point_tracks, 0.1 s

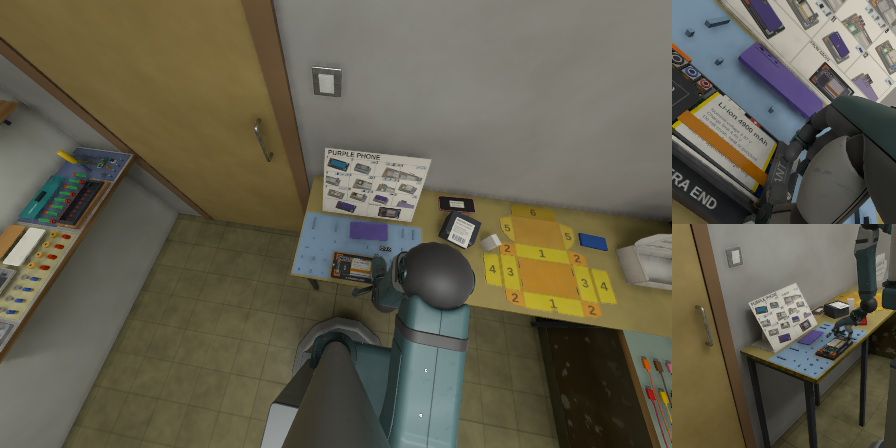R 151 182 886, 1 34 94, 17 -93 33, 14, tips 17 27 106, 17 68 108, 6 43 74. Base. Head 100 66. Camera 908, 0 -41 -91
0: (378.2, 264.0, 0.773)
1: (372.6, 273.3, 0.880)
2: (373.6, 264.9, 0.891)
3: (0.017, 0.027, 0.106)
4: (0.017, 0.068, 0.108)
5: (0.006, 0.043, 0.074)
base: (0.000, 0.000, 0.000)
head: (1.752, 1.151)

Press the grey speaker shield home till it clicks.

0: (377.9, 263.9, 0.773)
1: (372.3, 273.3, 0.880)
2: (373.3, 264.8, 0.892)
4: (0.017, 0.067, 0.108)
head: (1.749, 1.150)
